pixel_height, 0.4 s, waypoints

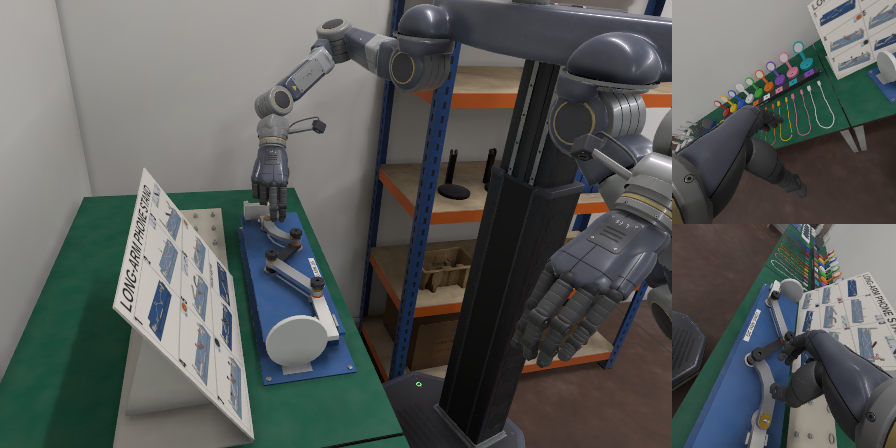R -98 482 960, 0 100 0, 7 0 -100, 38, tips 15 20 124, 24 73 125, 6 73 125, -10 40 65, -21 39 59. L 271 334 421, 0 100 0, 87 0 50, 96, tips 15 12 123, 21 -106 124, 4 -106 125, -13 -107 122, -28 -104 102. Base. Camera 613, 3 47 88, 100 -6 0

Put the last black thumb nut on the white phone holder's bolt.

R220193131499555500501t500499500i501500500m500500500r500500500l500500499 L559324279 B500500500
